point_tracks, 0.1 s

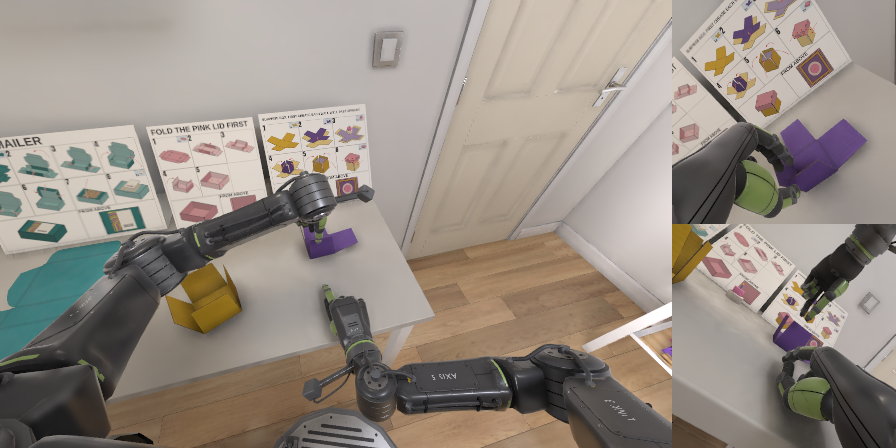R -1 213 612, -15 21 97, -21 -96 17, 0, tips 32 78 95, 29 109 122, 6 40 64, -10 37 59, -22 37 54. L -48 21 627, 1 71 70, 25 68 -69, 23, tips 15 -28 125, 24 -66 126, 6 -65 125, -10 -41 66, -22 -39 59. Base. Head 6 46. Camera 1372, 0 -69 -72
0: (343.9, 318.4, 0.496)
1: (335.6, 314.7, 0.610)
2: (333.9, 306.3, 0.614)
3: (0.032, 0.078, 0.095)
4: (0.029, 0.109, 0.122)
5: (0.006, 0.040, 0.064)
6: (-0.010, 0.037, 0.059)
7: (-0.022, 0.037, 0.054)
10: (312.3, 193.3, 0.543)
11: (317.4, 237.7, 0.613)
12: (314.0, 225.7, 0.642)
13: (0.015, -0.028, 0.125)
14: (0.024, -0.066, 0.126)
15: (0.006, -0.065, 0.125)
16: (-0.010, -0.041, 0.066)
17: (-0.022, -0.039, 0.059)
base: (0.000, 0.000, 0.000)
head: (0.103, 0.803)

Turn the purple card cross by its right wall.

0: (343.5, 318.2, 0.497)
1: (335.4, 314.8, 0.611)
2: (333.7, 306.4, 0.615)
3: (0.033, 0.078, 0.095)
6: (-0.010, 0.037, 0.058)
7: (-0.022, 0.037, 0.055)
10: (312.3, 197.7, 0.553)
11: (317.2, 241.2, 0.622)
12: (313.9, 229.3, 0.651)
14: (0.023, -0.066, 0.126)
17: (-0.021, -0.040, 0.058)
